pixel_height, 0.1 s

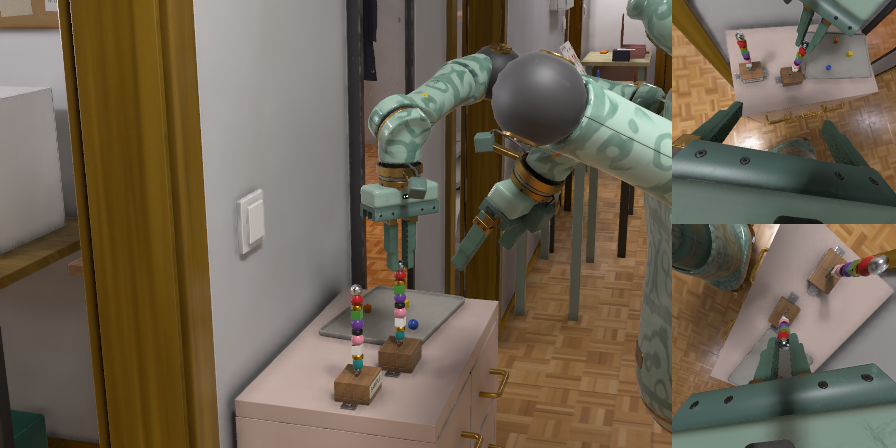R 87 447 1426, 0 100 0, -89 0 -45, 16. L 199 394 1303, -43 83 37, 66 0 75, 110. Camera 617, -1 26 97, 100 2 0

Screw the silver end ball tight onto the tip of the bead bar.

R399260170500555500494 L485248223
